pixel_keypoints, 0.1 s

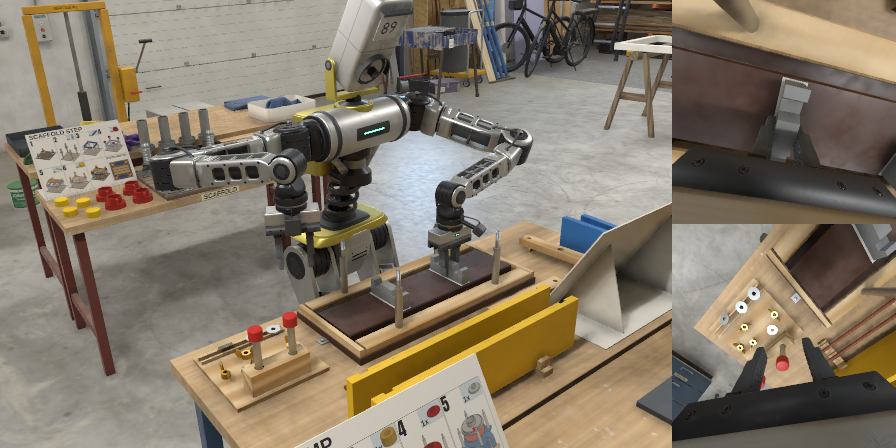R -84 79 1302, 5 92 38, 99 -8 7, 50. L 295 118 1616, 5 92 39, -81 26 -52, 24. Base. Camera 1604, -5 -92 -39

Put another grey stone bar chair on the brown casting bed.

R461480500449562501482557499 L612503500603571498619561502 B500500500
